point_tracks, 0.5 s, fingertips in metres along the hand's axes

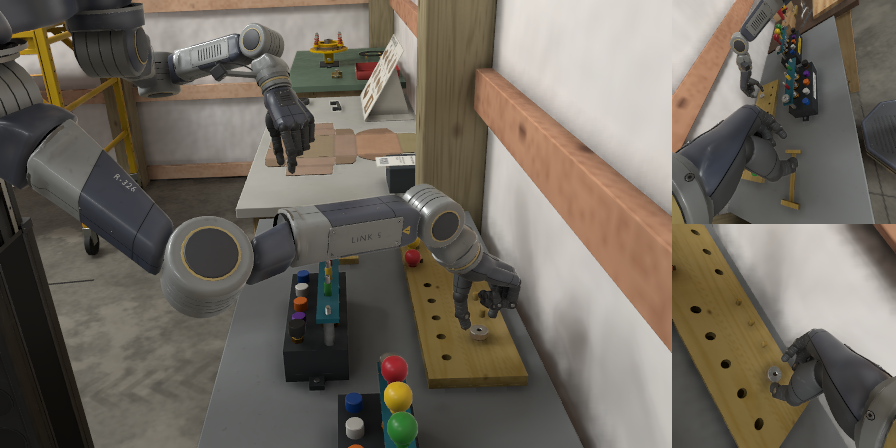R 223 142 934, 4 90 43, 87 -24 43, 24, tips 15 20 124, 15 74 126, 6 44 74, -10 40 66, -22 39 60. L -96 -118 1156, 4 90 43, -47 -36 81, 21, tips 15 -22 124, 15 -72 125, 6 -43 74, -10 -41 66, -21 -39 60. Base. Camera 598, -4 -90 -43
0: (483.6, 246.0, 0.883)
1: (467.8, 319.0, 0.924)
2: (489.3, 310.3, 0.943)
3 thumb: (0.015, 0.020, 0.124)
4 index: (0.015, 0.074, 0.126)
5 middle: (0.006, 0.044, 0.074)
6 ring: (-0.010, 0.040, 0.066)
7 little: (-0.022, 0.039, 0.060)
10: (280.3, 99.6, 1.105)
11: (280.9, 158.6, 1.173)
12: (289.5, 164.5, 1.140)
13 thumb: (0.015, -0.022, 0.124)
14 index: (0.015, -0.072, 0.125)
15 middle: (0.006, -0.043, 0.074)
16 ring: (-0.010, -0.041, 0.066)
17 little: (-0.021, -0.039, 0.060)
base: (0.000, 0.000, 0.000)

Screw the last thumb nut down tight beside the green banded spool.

0: (483.7, 256.2, 0.887)
1: (469.2, 327.9, 0.930)
2: (488.0, 320.0, 0.947)
3 thumb: (0.015, 0.025, 0.124)
4 index: (0.015, 0.069, 0.126)
5 middle: (0.006, 0.043, 0.074)
7 little: (-0.021, 0.039, 0.060)
10: (280.4, 99.5, 1.105)
11: (281.0, 158.5, 1.173)
12: (289.5, 164.4, 1.140)
17 little: (-0.022, -0.040, 0.059)
